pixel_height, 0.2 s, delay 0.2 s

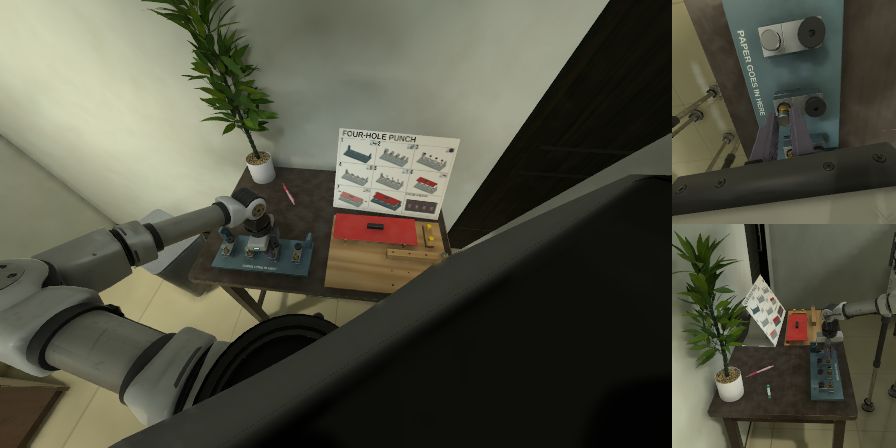R -212 630 368, 0 100 0, 4 0 100, 15. Camera 704, 0 80 60, 100 0 0

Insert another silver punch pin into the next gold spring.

R269250073500500500510
